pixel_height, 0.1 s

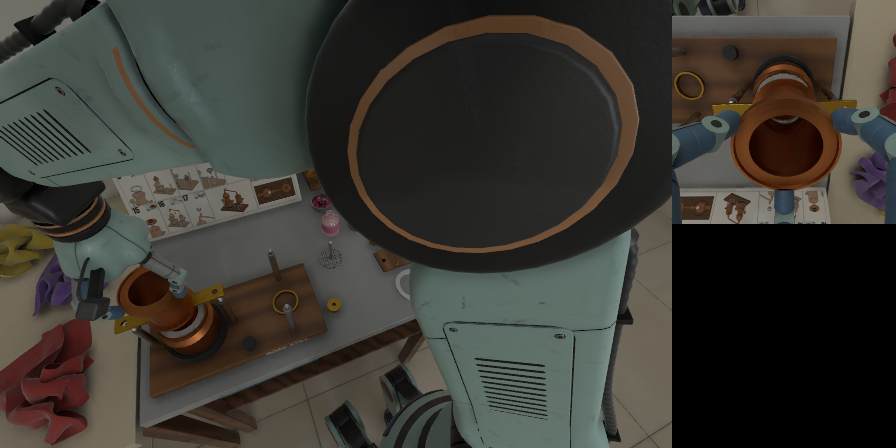R -274 398 204, -1 100 0, -99 -1 15, 79, tips 0 -45 146, 42 24 146, -42 25 147. Base. Camera 627, 0 78 63, 100 0 0

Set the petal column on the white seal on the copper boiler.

R149285227501501500485t500532490i457478481m543478482
